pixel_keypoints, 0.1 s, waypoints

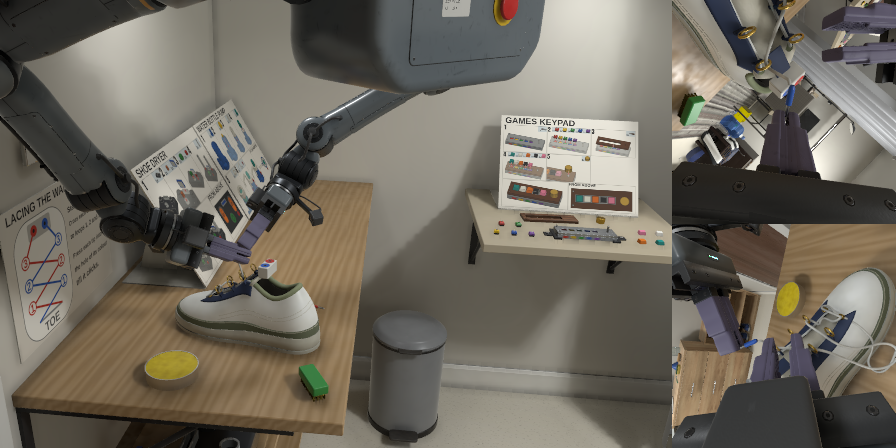R -175 40 1210, -46 73 -51, -35 38 86, 16. L -167 57 1116, 86 33 40, 25 -94 23, 2. Base. Camera 648, 3 -93 -36

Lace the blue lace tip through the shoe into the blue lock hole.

R440463504412523502405531501 L341509505406539501403552503 B500500500
